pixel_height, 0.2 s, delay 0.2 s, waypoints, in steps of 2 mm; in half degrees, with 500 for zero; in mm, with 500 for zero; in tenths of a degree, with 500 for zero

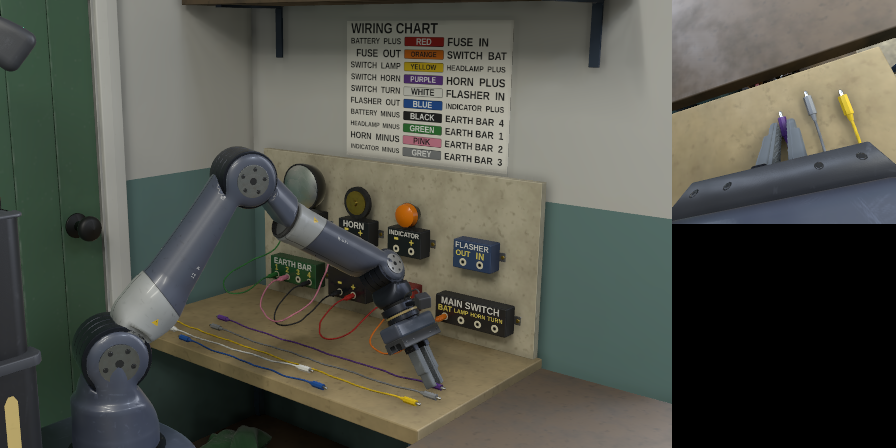R 179 637 1525, 41 84 -36, -66 0 -75, 12. Base. Camera 1432, 0 22 98, 100 0 0

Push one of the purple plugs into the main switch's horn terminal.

R431374402500500500489 B500500500
